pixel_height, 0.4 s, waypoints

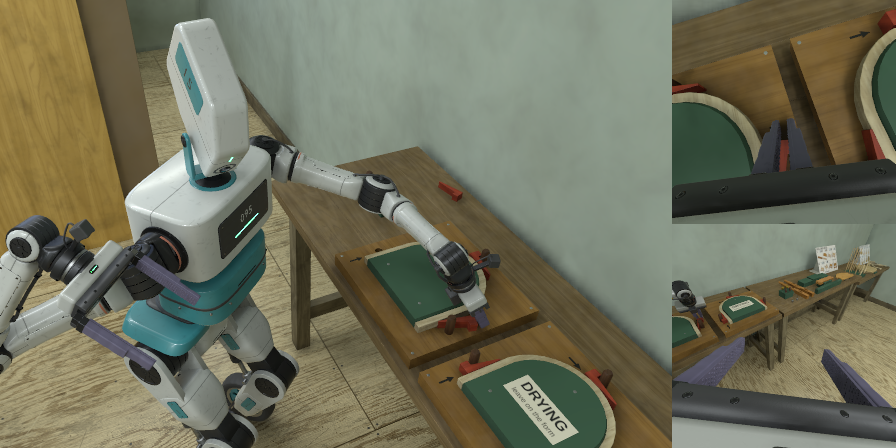R -249 754 666, 83 50 -26, -34 8 -94, 128. L 397 1100 1021, 45 88 13, 29 0 -96, 12. Base. Camera 1157, 2 62 78, 100 -3 0

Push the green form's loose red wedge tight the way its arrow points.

R169327403 L470316057501483500500 B500500500
